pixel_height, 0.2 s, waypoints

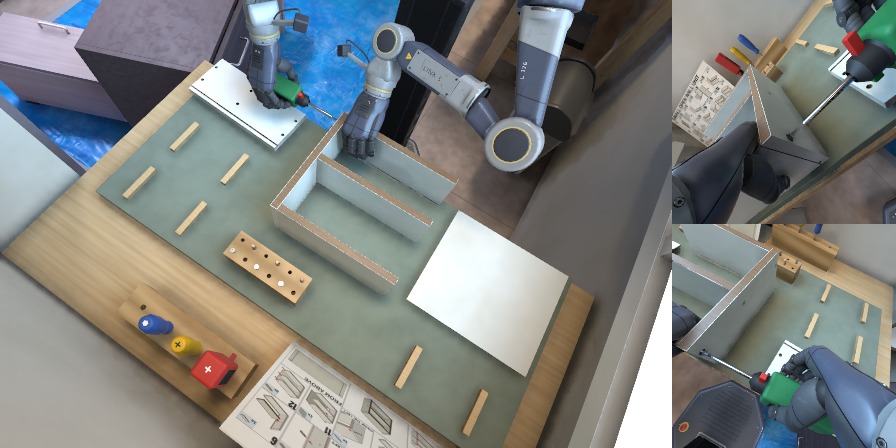R -57 724 589, 44 88 17, -47 39 -79, 36, tips 15 18 125, 22 69 125, 4 69 125, -13 69 122, -28 67 109. L 105 771 486, 14 98 -12, 57 2 82, 10, tips 5 -30 123, 21 -55 125, 5 -55 124, -13 -55 121, -28 -55 110. Base. Camera 840, 7 93 35, 100 -7 0

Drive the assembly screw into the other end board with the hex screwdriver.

R291093117502500497485t510554473i499475492m501486496r501494498l500497500 L355146063500501501490t516453475i498523487m500510494r501507497l501503499 B500500500
